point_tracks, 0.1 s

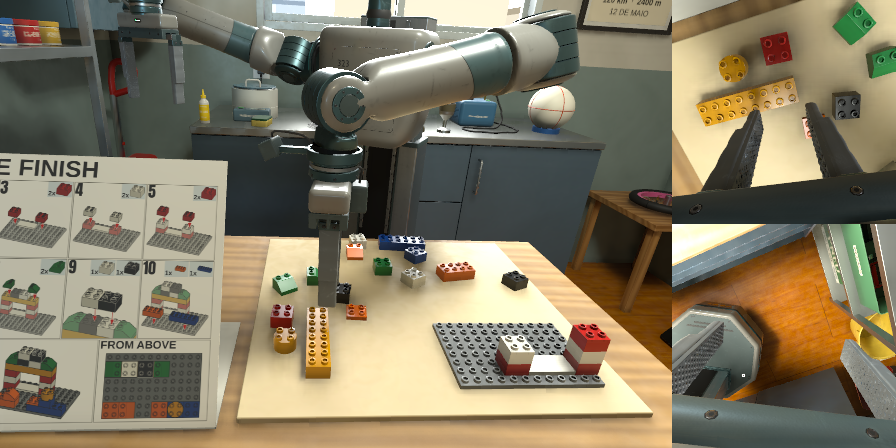R -409 -292 954, -5 92 39, -90 -22 39, 128. L -10 90 604, -4 92 40, 7 -39 92, 47. Base. Camera 399, 5 -92 -39
0: (148.0, 36.4, 0.906)
1: (179.2, 97.5, 0.925)
2: (131.4, 91.1, 0.982)
10: (331.2, 207.9, 0.556)
11: (330.0, 273.9, 0.635)
12: (325.8, 298.8, 0.573)
base: (0.000, 0.000, 0.000)

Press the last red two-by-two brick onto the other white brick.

0: (148.0, 36.5, 0.907)
1: (179.1, 97.6, 0.925)
2: (131.3, 91.2, 0.982)
10: (296.4, 211.1, 0.566)
11: (298.6, 276.0, 0.644)
12: (290.6, 300.4, 0.582)
